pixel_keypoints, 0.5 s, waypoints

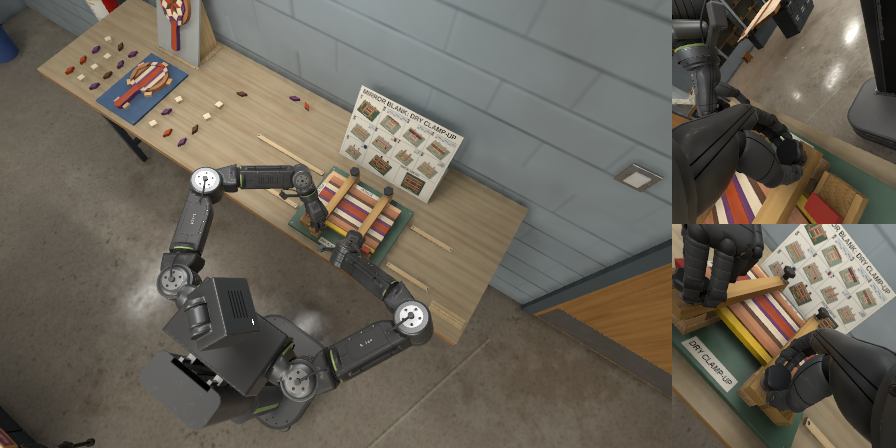R 49 75 1325, 0 39 92, 40 -84 36, 31, tips 11 17 105, 20 60 106, 5 60 105, -8 34 49, -18 33 44. L -74 -3 1360, 0 39 92, -51 -79 34, 31, tips 13 -18 105, 20 -62 105, 5 -60 106, -8 -33 49, -18 -33 45. Base. Camera 1355, 0 -39 -92

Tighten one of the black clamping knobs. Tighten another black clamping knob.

R514511499517541498509520501t501496500i500506500m500508500r500500503l500500501 L477476500470496494487498505t501506500i500494500m500494500r500500503l500500502 B500500500
